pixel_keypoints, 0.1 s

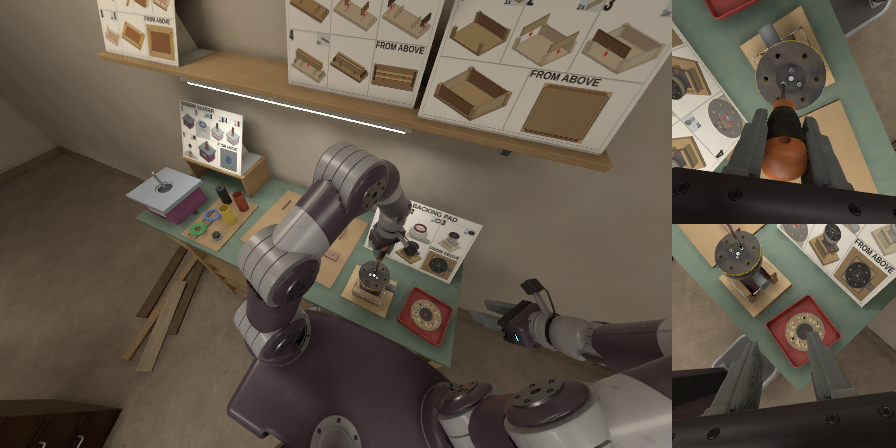R 381 224 577, -29 10 95, 87 -39 31, 44. L 154 92 750, 1 60 80, -93 31 -22, 33. Base. Camera 975, 0 -61 -80

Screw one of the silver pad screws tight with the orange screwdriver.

R699651501 L551508501542539510547539493 B500500500
